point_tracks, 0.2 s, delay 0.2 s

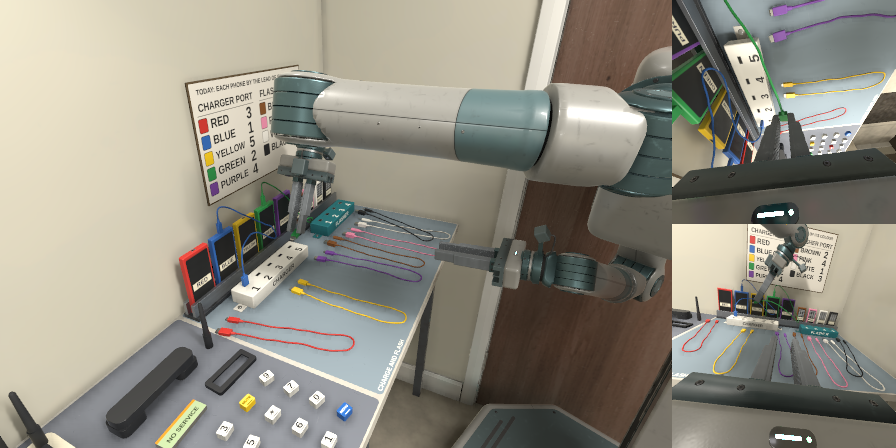R 244 62 861, -86 -13 49, 50 -41 76, 26. L -95 8 896, -18 98 5, 91 18 -37, 15. Base. Camera 569, -1 -89 -46
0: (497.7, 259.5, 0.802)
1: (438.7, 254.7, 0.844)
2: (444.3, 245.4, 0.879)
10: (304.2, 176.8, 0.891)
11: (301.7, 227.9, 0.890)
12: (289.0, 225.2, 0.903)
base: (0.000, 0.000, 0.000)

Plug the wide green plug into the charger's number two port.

0: (497.6, 259.4, 0.802)
1: (438.6, 254.7, 0.844)
2: (444.2, 245.4, 0.879)
10: (277.7, 181.5, 0.833)
11: (285.9, 230.2, 0.883)
12: (277.3, 230.6, 0.881)
